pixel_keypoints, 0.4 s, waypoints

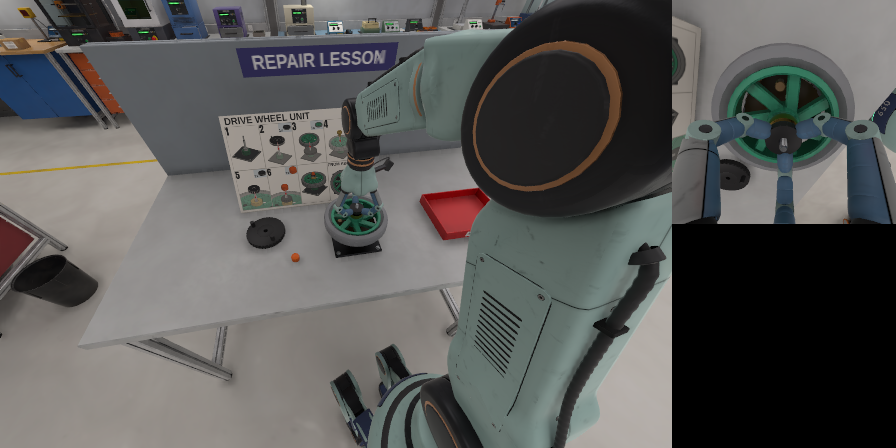R 56 -36 616, 1 66 75, 4 75 -66, 29, tips 0 -23 131, 20 11 132, -18 12 131. Base. Camera 556, 0 -66 -75

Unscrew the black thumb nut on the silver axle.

R522424501518471494520485508t500499500i500500501m500501500
